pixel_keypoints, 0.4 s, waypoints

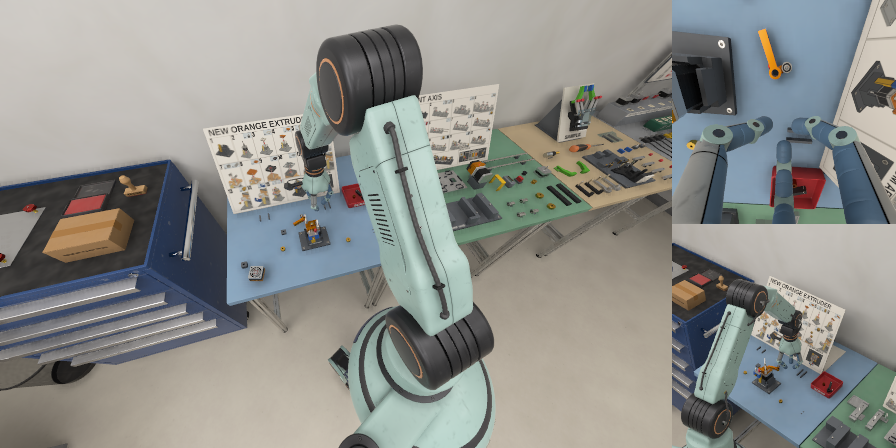R -65 -77 811, 0 57 82, 16 -81 57, 24, tips 0 -23 147, 16 9 146, -16 9 146. Base. Camera 678, 0 -58 -82

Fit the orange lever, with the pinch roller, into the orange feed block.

R467439488465482491476469488t500500500i499500500m500500500 B500500500
